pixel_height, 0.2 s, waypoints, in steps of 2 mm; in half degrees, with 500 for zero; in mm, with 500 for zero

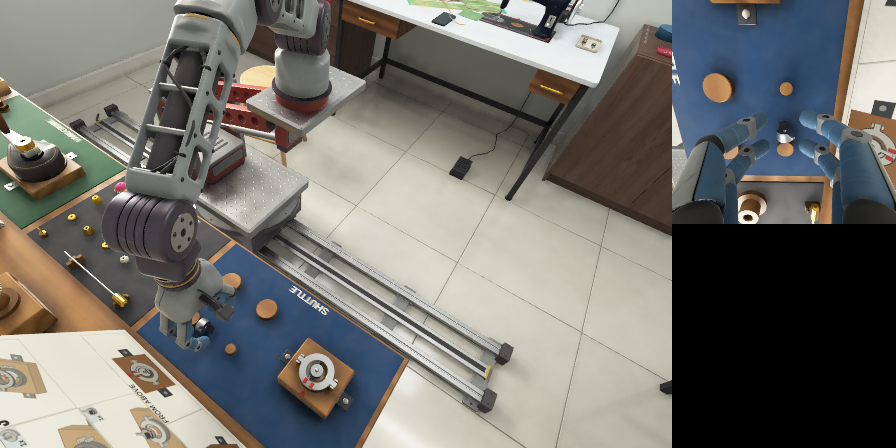R -168 589 249, 6 100 -3, -54 1 -84, 35, tips 18 -26 147, 18 25 147, -18 26 147, -18 -25 147. Camera 1426, 7 77 63, 100 -9 0

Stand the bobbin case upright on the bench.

R206321417501499501501t500500500i500500500m500500500r500499500
